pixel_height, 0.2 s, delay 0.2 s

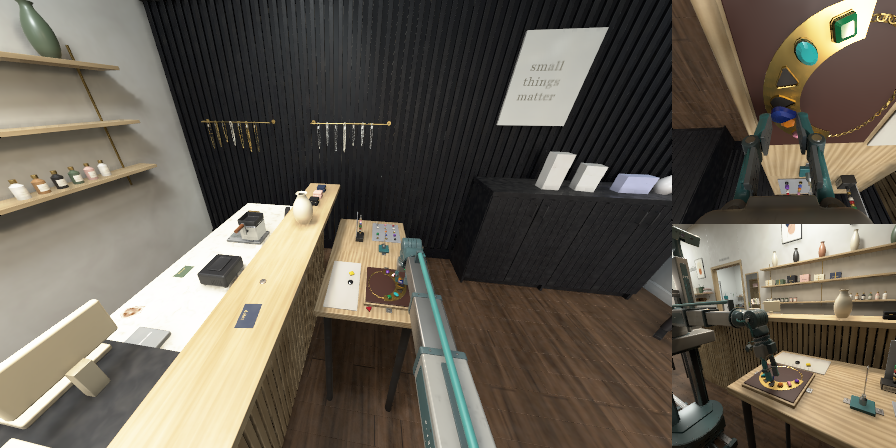R 306 730 786, 4 97 26, -99 0 16, 30. Camera 795, 0 49 87, 100 0 0

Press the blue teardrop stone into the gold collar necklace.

R400281045500501500470
